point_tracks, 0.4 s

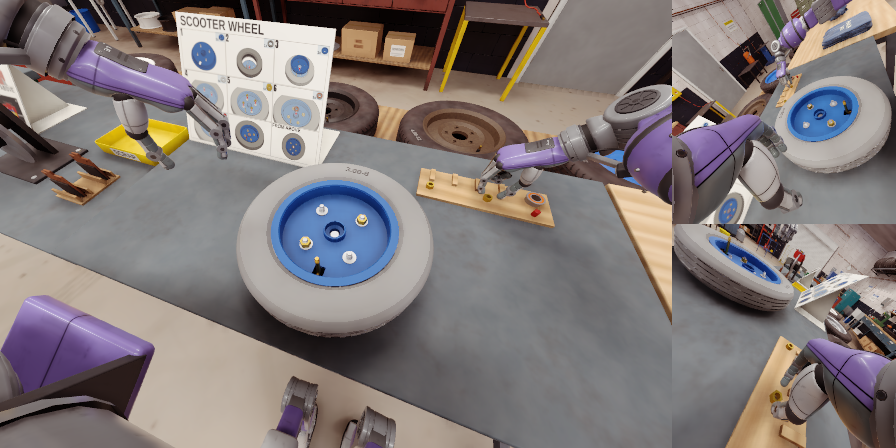R 361 -74 516, -4 57 82, -93 -32 18, 14, tips 15 26 124, 16 67 125, 7 43 74, -10 40 66. L -213 -104 337, 0 58 81, -93 29 -21, 60, tips 15 -9 124, 21 -85 125, 4 -84 125, -12 -85 122. Base. Head 19 55. Camera 411, 0 -58 -81
0: (531.0, 146.8, 0.417)
1: (499.2, 193.0, 0.513)
2: (483.7, 188.6, 0.519)
3: (0.015, 0.026, 0.124)
4: (0.016, 0.067, 0.125)
5: (0.007, 0.043, 0.074)
6: (-0.010, 0.040, 0.066)
10: (134.8, 60.5, 0.239)
11: (163.8, 160.3, 0.328)
12: (220.7, 148.0, 0.345)
13: (0.015, -0.009, 0.124)
14: (0.021, -0.085, 0.125)
15: (0.004, -0.084, 0.125)
16: (-0.012, -0.085, 0.122)
base: (0.000, 0.000, 0.000)
head: (0.333, 0.952)

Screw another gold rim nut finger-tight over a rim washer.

0: (526.2, 152.1, 0.427)
1: (495.9, 196.5, 0.523)
2: (481.0, 192.2, 0.529)
4: (0.015, 0.067, 0.125)
5: (0.007, 0.044, 0.074)
10: (134.5, 60.3, 0.239)
11: (163.7, 160.2, 0.328)
12: (220.6, 147.9, 0.345)
16: (-0.012, -0.084, 0.122)
